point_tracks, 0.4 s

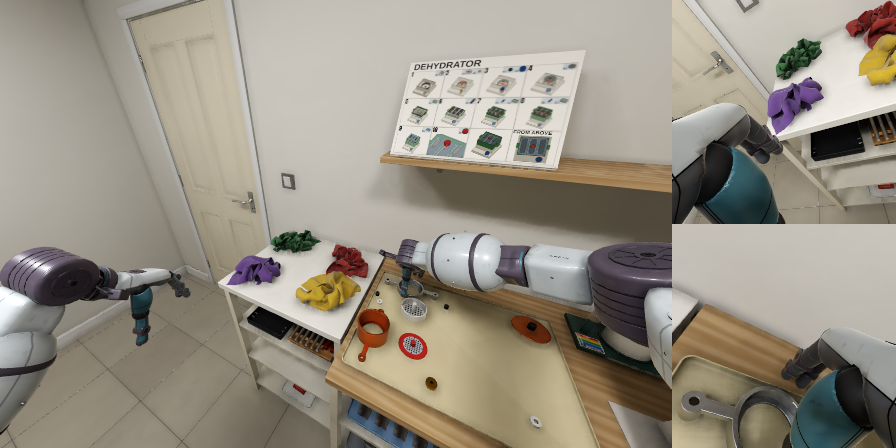R 304 235 906, 4 86 51, 65 -41 64, 115, tips 21 -10 153, 34 126 155, 9 126 155. L -443 228 579, 0 88 47, -7 47 -88, 119, tips 21 14 152, 30 -130 154, 6 -130 154. Base. Camera 684, 0 -88 -47
0: (414.4, 258.0, 0.845)
1: (402.7, 291.3, 0.863)
2: (417.2, 271.9, 0.950)
3: (0.021, -0.010, 0.153)
4: (0.034, 0.126, 0.155)
5: (0.009, 0.126, 0.155)
10: (145.4, 275.4, 0.523)
11: (141.2, 335.8, 0.518)
12: (181.7, 291.5, 0.640)
13: (0.021, 0.014, 0.152)
14: (0.030, -0.130, 0.154)
15: (0.006, -0.130, 0.154)
base: (0.000, 0.000, 0.000)

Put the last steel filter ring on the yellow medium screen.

0: (413.3, 263.0, 0.856)
1: (401.8, 295.7, 0.874)
2: (416.2, 276.0, 0.960)
3: (0.021, -0.011, 0.153)
10: (145.2, 275.6, 0.523)
11: (141.1, 336.0, 0.518)
12: (181.6, 291.6, 0.640)
